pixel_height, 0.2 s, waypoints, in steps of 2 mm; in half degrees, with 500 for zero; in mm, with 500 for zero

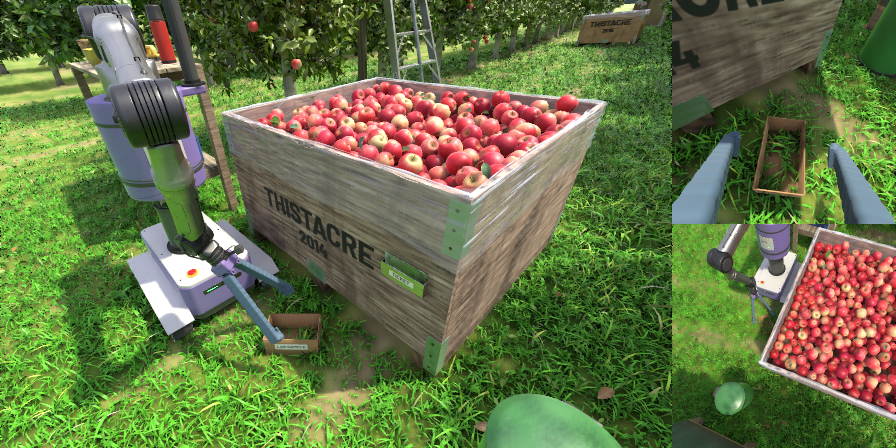R -237 886 776, 55 83 -3, -5 0 -100, 190. Camera 1048, -3 55 84, 100 5 0

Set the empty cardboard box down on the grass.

R278304103501499499500
